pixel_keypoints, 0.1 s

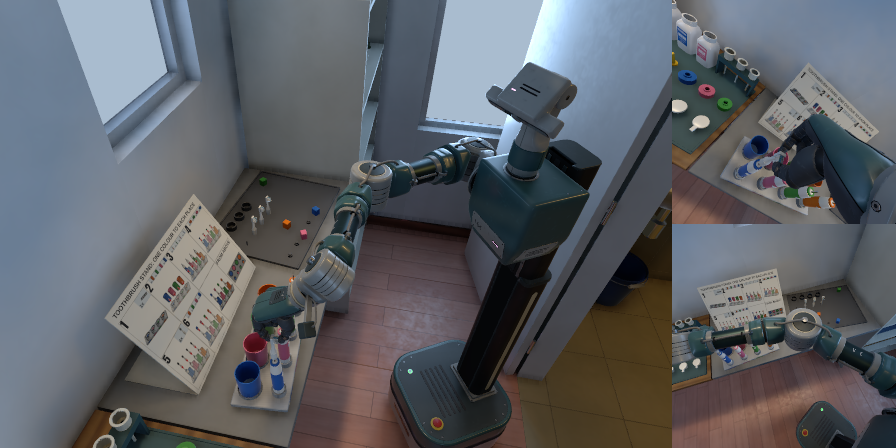R -126 230 885, -4 74 67, -99 -13 8, 4, tips 16 32 124, 16 58 125, 6 45 62, -11 43 56, -22 41 51. Base. Camera 1002, 2 -75 -66

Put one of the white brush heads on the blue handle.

R434614502442670502434667502t501512497i502488496m500500500r500500500l500500500 B500500500
